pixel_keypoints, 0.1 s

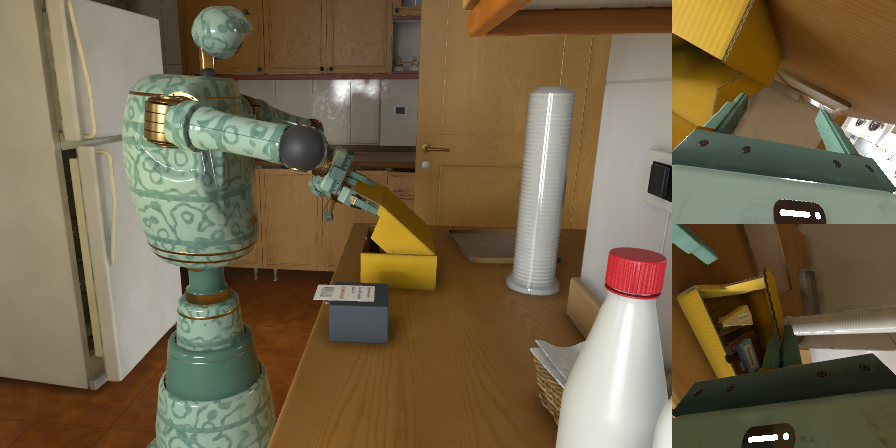R 89 -102 1320, 91 39 18, 42 -86 -28, 2. L 130 -35 1514, 82 46 -34, 35 6 93, 95. Base. Camera 451, 0 -97 -25

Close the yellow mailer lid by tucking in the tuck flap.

R489428506532453502535437501 L524451511560486500548474504 B500500500
